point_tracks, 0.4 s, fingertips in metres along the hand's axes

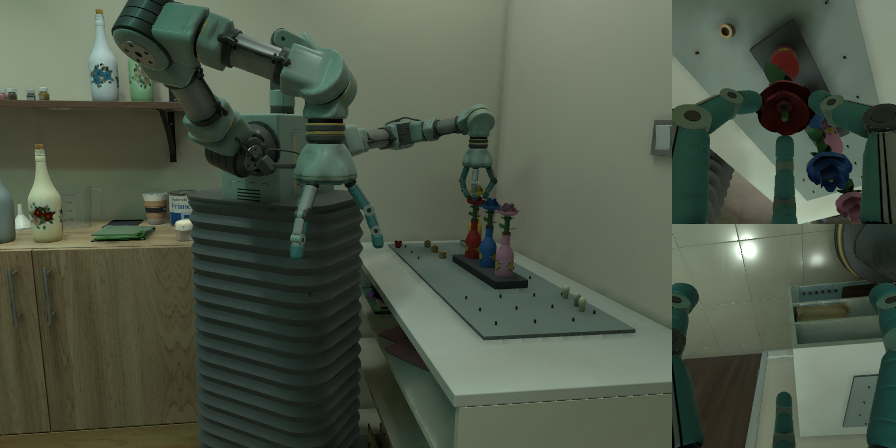R -17 25 791, -1 98 19, 47 -16 87, 142, tips 0 -82 147, 71 41 147, -71 41 147. L 448 -93 1637, 0 98 19, 99 -3 14, 46, tips 0 32 147, 27 -14 147, -27 -14 147. Base. Camera 451, 1 -98 -19
0: (324.4, 161.2, 0.769)
1: (296.1, 249.7, 0.721)
2: (347.6, 229.8, 0.862)
3 thumb: (0.000, -0.082, 0.147)
4 index: (0.071, 0.041, 0.147)
5 middle: (-0.071, 0.041, 0.147)
10: (476.7, 156.3, 1.614)
11: (484.4, 193.8, 1.641)
12: (464.9, 194.2, 1.632)
13 thumb: (0.000, 0.032, 0.147)
14 index: (0.027, -0.014, 0.147)
15 middle: (-0.027, -0.014, 0.147)
base: (0.000, 0.000, 0.000)

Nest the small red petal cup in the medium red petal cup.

0: (324.3, 161.2, 0.769)
1: (296.0, 249.7, 0.721)
2: (347.5, 229.8, 0.862)
10: (476.7, 155.1, 1.613)
11: (485.3, 192.6, 1.641)
12: (464.2, 193.0, 1.631)
13 thumb: (0.000, 0.034, 0.147)
14 index: (0.029, -0.016, 0.147)
15 middle: (-0.029, -0.016, 0.147)
